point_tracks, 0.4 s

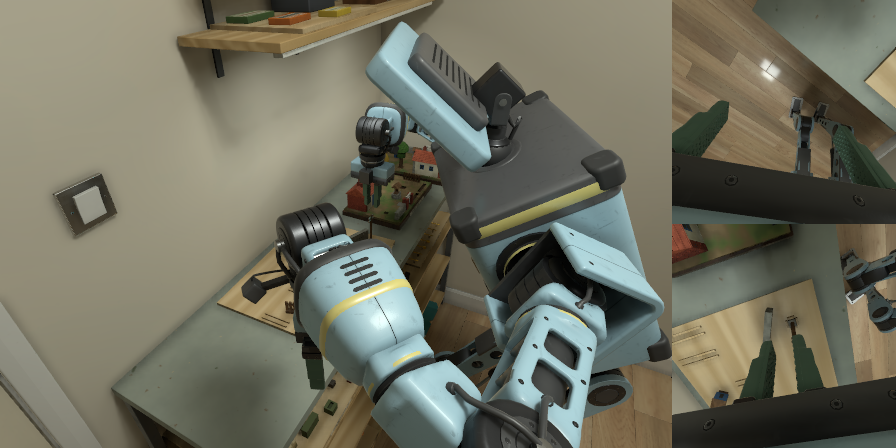R 102 -64 1143, 4 83 56, 83 28 -48, 19. L -21 187 615, 5 83 55, 9 -56 83, 110. Base. Camera 741, -4 -83 -56
0: (371.4, 161.7, 1.076)
1: (365.1, 198.6, 1.152)
2: (377.3, 202.1, 1.134)
10: (315.4, 287.3, 0.548)
11: (325.9, 314.1, 0.669)
12: (315.9, 383.5, 0.561)
base: (0.000, 0.000, 0.000)

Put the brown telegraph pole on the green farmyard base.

0: (369.9, 169.2, 1.059)
1: (363.5, 206.5, 1.135)
2: (376.4, 209.5, 1.118)
10: (315.5, 287.3, 0.548)
11: (326.0, 314.1, 0.669)
12: (316.0, 383.5, 0.561)
